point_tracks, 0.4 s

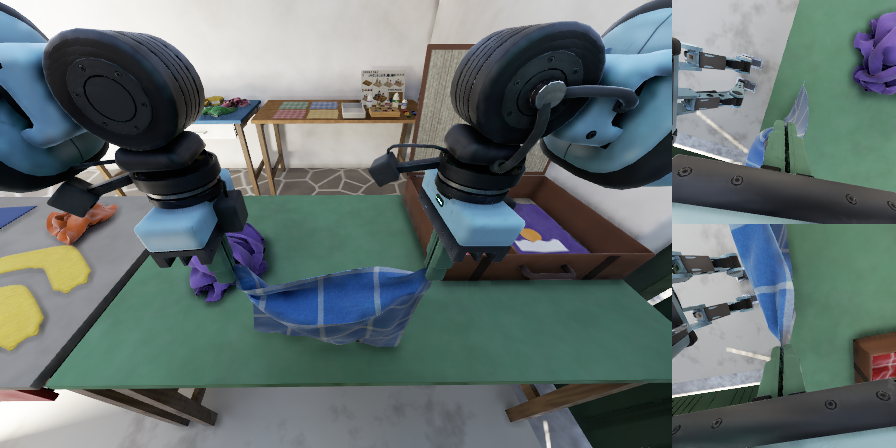R 131 59 298, -1 78 62, -1 -62 78, 2. L -146 63 298, 0 78 62, -10 -62 78, 2. Base. Head 0 41. Camera 1377, 0 -75 -66
0: (466.8, 187.7, 0.223)
1: (436.2, 273.9, 0.289)
2: (430.3, 261.0, 0.306)
10: (188.5, 191.7, 0.223)
11: (227.5, 263.8, 0.306)
12: (222.9, 276.7, 0.289)
base: (0.000, 0.000, 0.000)
head: (-0.001, 0.723)

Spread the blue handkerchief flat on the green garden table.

0: (493.6, 196.5, 0.184)
1: (453.8, 297.1, 0.246)
2: (446.0, 281.7, 0.263)
10: (157.4, 199.6, 0.184)
11: (210.6, 282.4, 0.265)
12: (203.0, 300.0, 0.246)
